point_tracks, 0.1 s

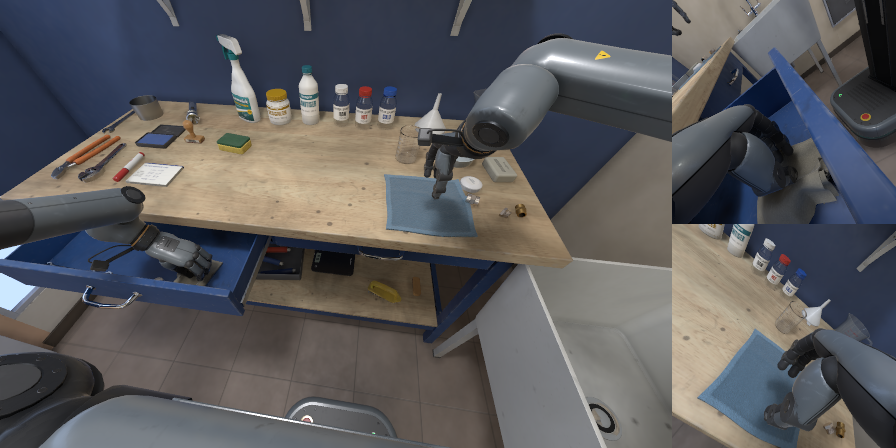R 208 -90 517, 1 66 75, 13 -75 65, 50, tips 17 13 124, 26 79 125, 6 80 125, -16 80 121. L -383 136 666, 4 65 76, -100 -3 8, 14, tips 17 -32 123, 25 -63 124, 6 -62 125, -14 -63 121. Camera 626, 0 -65 -76
0: (454.4, 125.8, 0.427)
1: (436.1, 191.2, 0.495)
2: (431.8, 170.1, 0.540)
3: (0.017, 0.013, 0.124)
4: (0.026, 0.079, 0.125)
5: (0.006, 0.080, 0.125)
6: (-0.016, 0.080, 0.121)
10: (169.5, 247.8, 0.575)
11: (187.7, 273.0, 0.667)
12: (199.7, 273.6, 0.665)
13: (0.017, -0.032, 0.123)
14: (0.025, -0.063, 0.124)
15: (0.006, -0.062, 0.125)
16: (-0.014, -0.063, 0.121)

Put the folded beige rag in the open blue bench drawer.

0: (454.5, 125.8, 0.427)
1: (436.2, 191.2, 0.495)
2: (431.8, 170.1, 0.540)
3: (0.016, 0.014, 0.124)
4: (0.027, 0.079, 0.125)
5: (0.006, 0.080, 0.124)
10: (169.8, 247.8, 0.577)
11: (187.9, 273.0, 0.669)
12: (199.9, 273.5, 0.666)
